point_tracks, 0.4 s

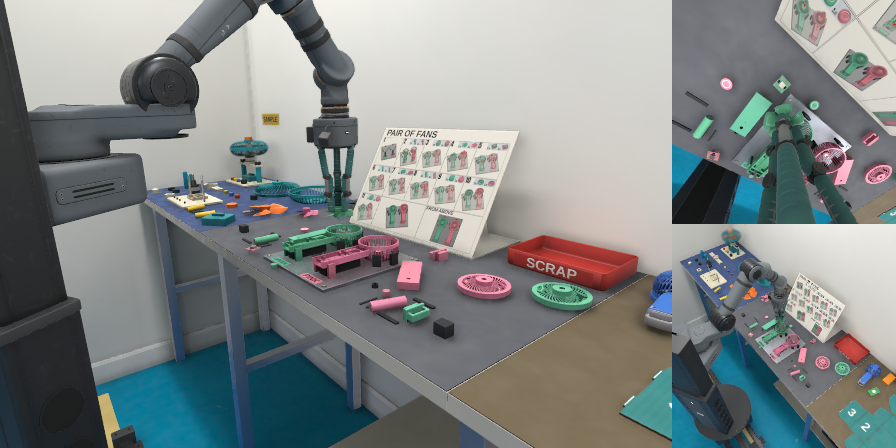R 5 -47 1025, 3 96 26, 88 -16 45, 21. Base. Camera 319, -3 -96 -26
0: (335.4, 152.1, 0.993)
1: (329.4, 204.4, 1.016)
2: (344.7, 202.1, 1.035)
base: (0.000, 0.000, 0.000)

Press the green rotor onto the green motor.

0: (340.6, 159.6, 0.950)
1: (336.8, 213.7, 0.974)
2: (347.7, 211.7, 0.988)
